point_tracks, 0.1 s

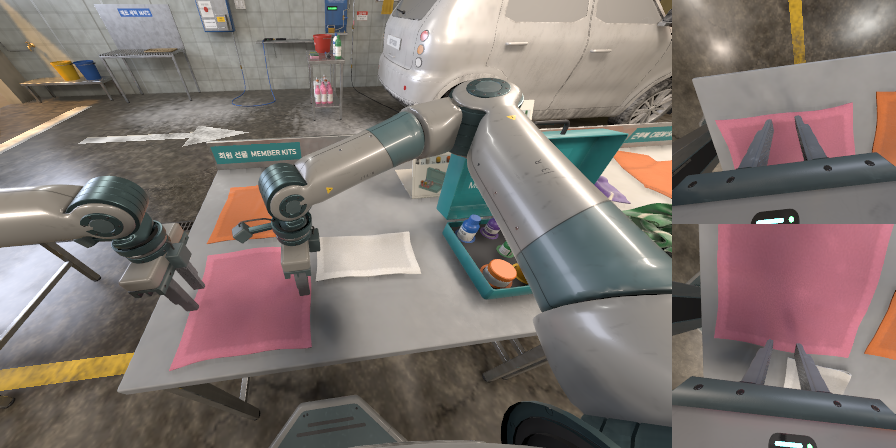R -76 134 526, 0 71 71, -15 -70 70, 40. L -317 159 501, 0 71 71, -15 -70 70, 40. Base. Head -7 45. Camera 1350, 0 -71 -71
0: (296.3, 247.9, 0.442)
1: (303.4, 291.7, 0.505)
2: (302.2, 269.1, 0.548)
10: (164.1, 263.1, 0.416)
11: (197.1, 282.2, 0.522)
12: (189.1, 307.2, 0.480)
base: (0.000, 0.000, 0.000)
head: (-0.120, 0.781)

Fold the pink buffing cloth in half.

0: (296.5, 249.1, 0.444)
1: (303.6, 292.6, 0.508)
2: (302.3, 270.1, 0.550)
10: (165.0, 264.1, 0.418)
11: (197.7, 282.9, 0.524)
12: (189.7, 307.8, 0.482)
